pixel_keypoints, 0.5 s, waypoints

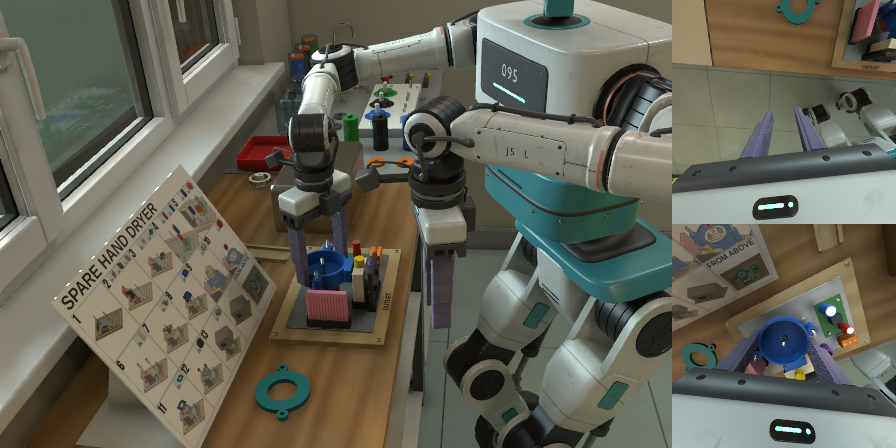R -24 76 1241, 7 86 50, 70 -40 59, 85. L 137 112 925, 8 87 49, -4 -49 87, 40. Base. Camera 764, -8 -86 -50

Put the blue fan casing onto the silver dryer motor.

R480478502463586498509543504 L600508500 B500500500
